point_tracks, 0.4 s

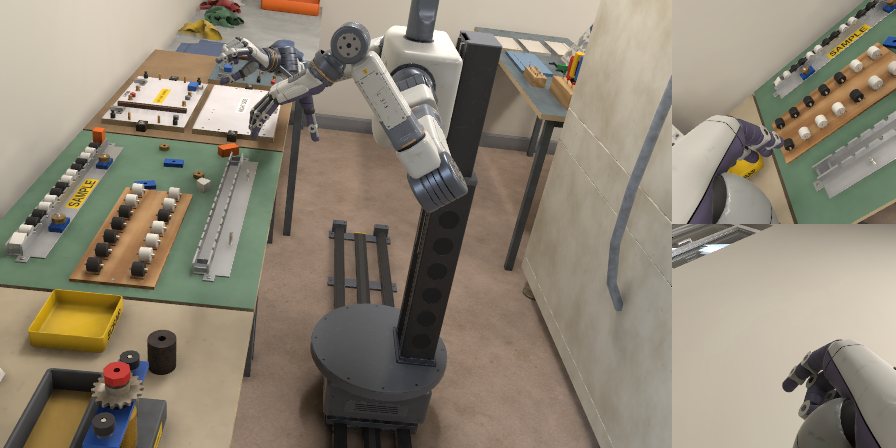R -283 -384 1704, -79 52 -32, 1 -50 -86, 39, tips 15 10 124, 15 85 125, 6 43 74, -10 41 66, -21 39 60. L -100 -182 1349, -12 87 48, 99 11 5, 96, tips 15 12 123, 21 -106 124, 4 -106 125, -13 -107 122, -28 -104 102. Base. Camera 813, 12 -87 -48
0: (261.4, 48.2, 1.742)
1: (223.4, 77.6, 1.729)
2: (220.2, 61.0, 1.678)
3: (0.015, 0.010, 0.124)
4: (0.015, 0.085, 0.125)
5: (0.006, 0.043, 0.074)
6: (-0.010, 0.041, 0.066)
7: (-0.021, 0.039, 0.060)
10: (290.0, 72.3, 1.291)
11: (313.8, 134.7, 1.352)
12: (255.5, 128.0, 1.346)
13: (0.015, 0.012, 0.123)
14: (0.021, -0.106, 0.124)
15: (0.004, -0.106, 0.125)
16: (-0.013, -0.107, 0.122)
17: (-0.028, -0.104, 0.102)
base: (0.000, 0.000, 0.000)

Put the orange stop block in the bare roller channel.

0: (246.8, 59.1, 1.809)
1: (223.7, 99.1, 1.800)
2: (207.9, 82.2, 1.774)
3: (0.015, 0.009, 0.124)
10: (290.1, 72.3, 1.291)
11: (313.9, 134.8, 1.352)
12: (255.5, 128.0, 1.346)
